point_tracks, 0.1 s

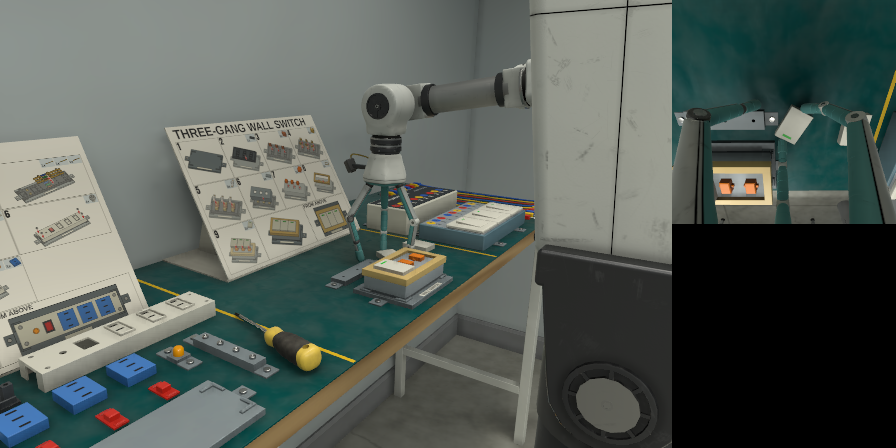R 93 59 1063, -1 96 27, 92 -10 39, 69, tips 0 -46 200, 30 19 200, -37 18 200. Base. Camera 359, 1 -96 -27
0: (383.2, 194.0, 1.030)
1: (361.3, 255.3, 1.046)
2: (400.5, 249.8, 1.080)
3: (0.000, -0.046, 0.200)
4: (0.030, 0.019, 0.200)
5: (-0.037, 0.018, 0.200)
base: (0.000, 0.000, 0.000)

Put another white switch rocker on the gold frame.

0: (383.4, 185.7, 1.026)
1: (364.8, 246.9, 1.045)
2: (397.4, 242.6, 1.073)
4: (0.022, 0.017, 0.199)
5: (-0.031, 0.018, 0.199)
